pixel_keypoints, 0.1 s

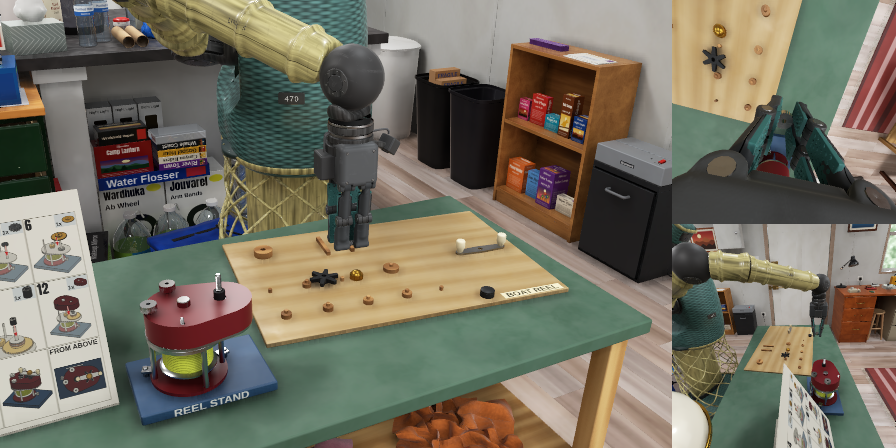R 18 14 1016, -2 91 42, 33 40 -85, 17. Camera 631, 2 -91 -42

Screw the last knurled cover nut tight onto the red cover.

R483396465478510462487521471
